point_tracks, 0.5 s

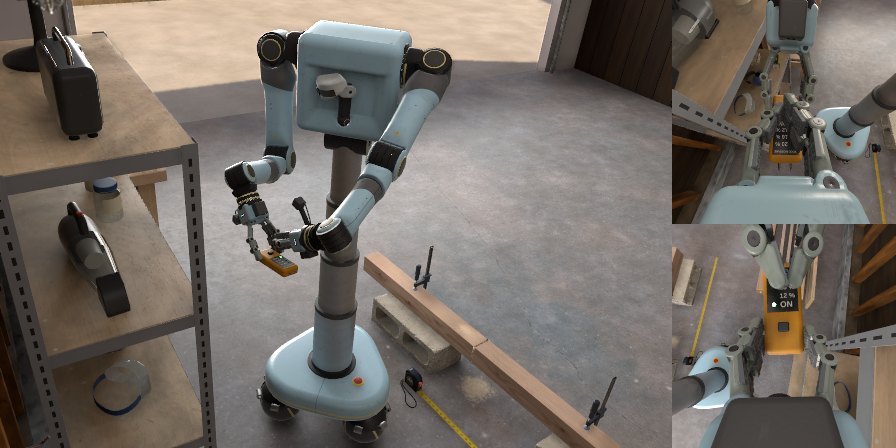R -183 82 1705, 35 93 -10, -73 21 -65, 50. L -153 48 1653, -65 9 76, 73 -22 65, 0. Camera 2093, 6 -84 -53
0: (252.4, 212.2, 1.717)
1: (277.8, 250.3, 1.728)
2: (256.9, 256.6, 1.682)
10: (304.7, 238.0, 1.562)
11: (279.7, 240.4, 1.659)
12: (273.7, 242.2, 1.646)

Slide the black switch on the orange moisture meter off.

0: (252.4, 212.1, 1.717)
1: (276.4, 250.6, 1.725)
2: (258.3, 256.0, 1.685)
10: (304.8, 238.0, 1.562)
11: (279.7, 240.3, 1.659)
12: (273.7, 242.1, 1.646)
